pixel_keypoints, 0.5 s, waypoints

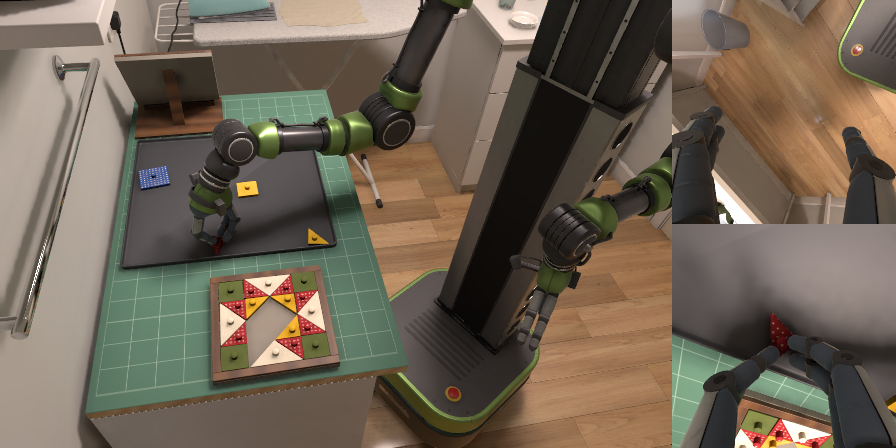R -260 26 1104, -4 68 73, 76 -45 47, 9, tips 0 -14 146, 12 13 146, -12 13 147. L 399 201 1002, -16 92 37, 53 -23 82, 126, tips 0 75 145, 12 -74 147, -12 -74 147. Base. Camera 870, 5 -68 -73

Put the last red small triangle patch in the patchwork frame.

R374458501378520503385514499t500507500i500495500m500494500 L717569500705628500690671500 B500500500
